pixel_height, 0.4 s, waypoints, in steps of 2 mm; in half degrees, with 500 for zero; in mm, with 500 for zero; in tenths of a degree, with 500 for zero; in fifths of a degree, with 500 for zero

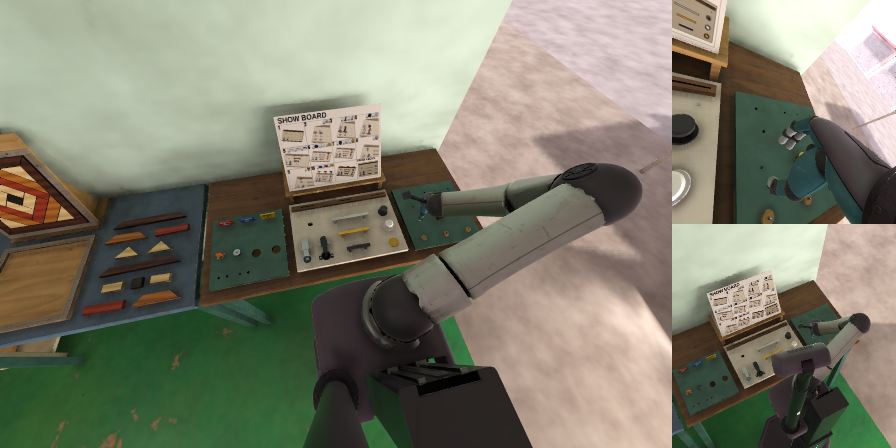R 349 791 510, 0 100 -1, 40 0 92, 52, tips 15 13 124, 24 81 125, 6 80 125, -10 40 66, -22 39 59. Base. Head -12 60. Camera 1752, 0 87 50, 100 0 0

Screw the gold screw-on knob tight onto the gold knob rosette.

R434209480500414500501t500500500i500500500m500500500r500500500l500500499 B500500500
